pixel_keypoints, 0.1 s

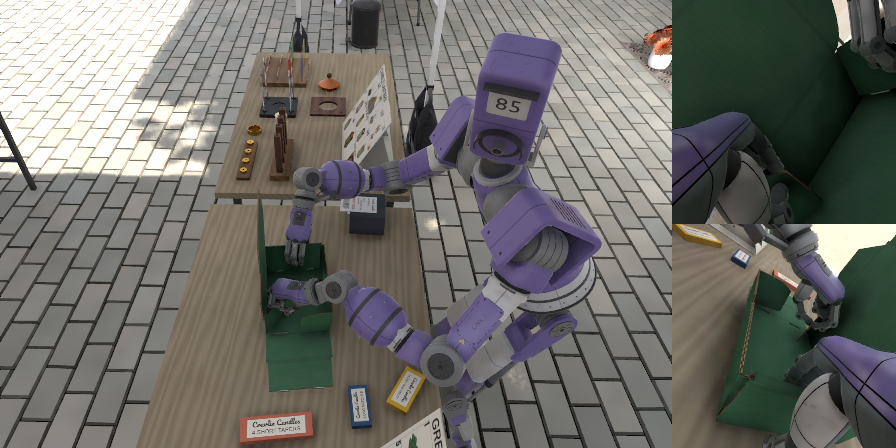R -97 90 1492, -3 79 61, -23 58 -78, 47, tips 15 18 124, 21 79 125, 4 82 125, -12 85 122. L -155 223 1339, -42 70 57, 85 53 -3, 0, tips 15 -40 105, 19 -53 108, 7 -46 61, -10 -43 56. Base. Camera 1108, 1 -74 -67

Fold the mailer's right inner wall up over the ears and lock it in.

R462495503463535500461553503t500499500i500498500m500493500r500491500 L457585504444631505437625505t505484490i503515488m500501502r500501501 B500500500
